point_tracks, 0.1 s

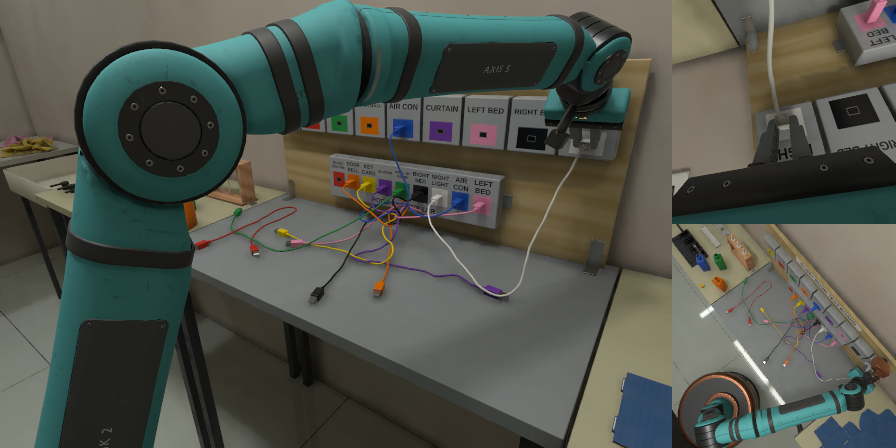R 447 -150 739, 49 37 79, -79 -20 58, 16. Camera 446, -5 -92 -39
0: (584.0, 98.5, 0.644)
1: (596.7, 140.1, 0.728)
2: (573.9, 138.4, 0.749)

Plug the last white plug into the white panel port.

0: (583.5, 99.1, 0.644)
1: (599.9, 140.9, 0.725)
2: (570.0, 138.7, 0.752)
